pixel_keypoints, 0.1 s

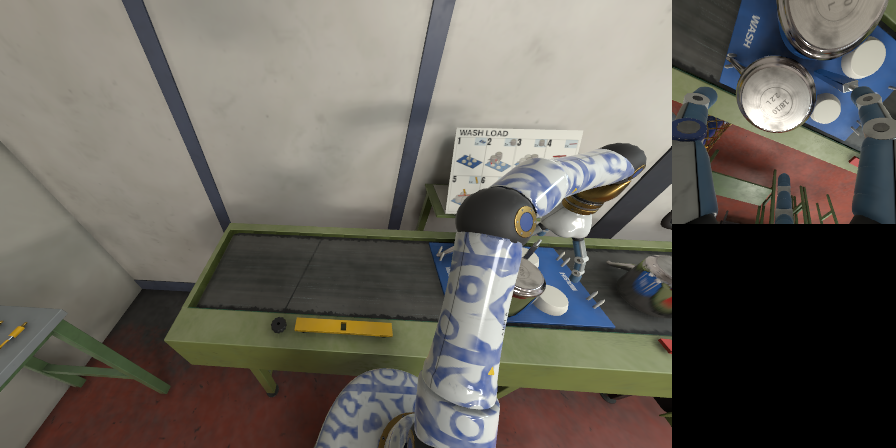R 519 72 623, 1 73 68, 100 6 -8, 142, tips 0 -86 144, 75 43 144, -74 43 144. Base. Camera 704, 0 -74 -68

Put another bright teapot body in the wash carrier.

R730488500669537499732544501t500499500i500500500m500500501 B500478500
